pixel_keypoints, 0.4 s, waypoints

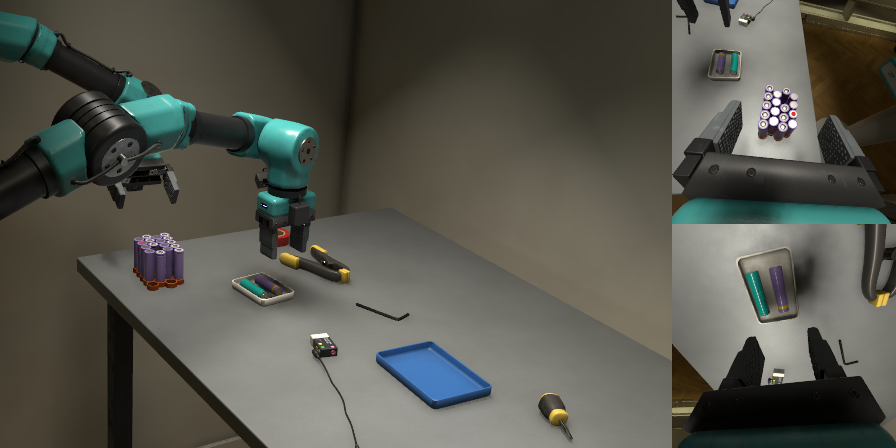R -94 40 1890, -8 93 36, 77 -17 62, 55. L -358 -55 1991, 39 72 -57, -88 10 -47, 94. Camera 820, 7 -93 -35

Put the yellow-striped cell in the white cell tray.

R455421493432522492468510494
